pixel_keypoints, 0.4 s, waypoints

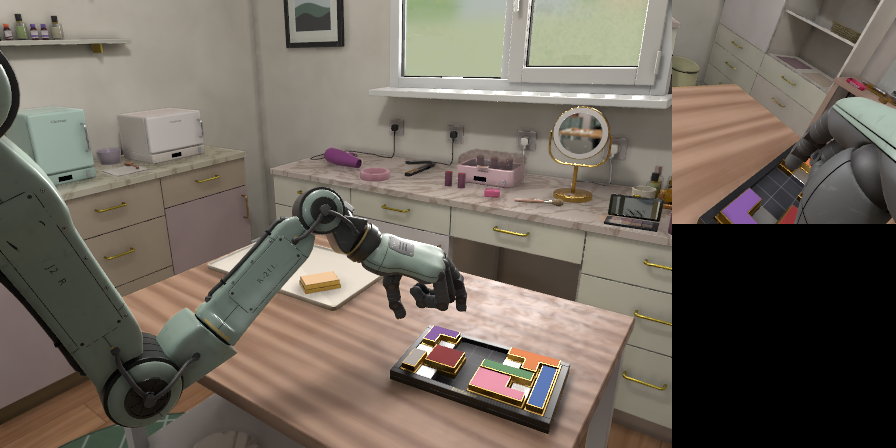R 160 140 868, 30 83 48, 94 -17 -30, 57, tips 19 4 149, 19 108 150, 8 52 89, -13 49 80. Base. Camera 520, -3 -94 -33

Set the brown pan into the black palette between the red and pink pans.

R514487643518579609557553634t500499500i500501500m500500500r500500500 B500500500
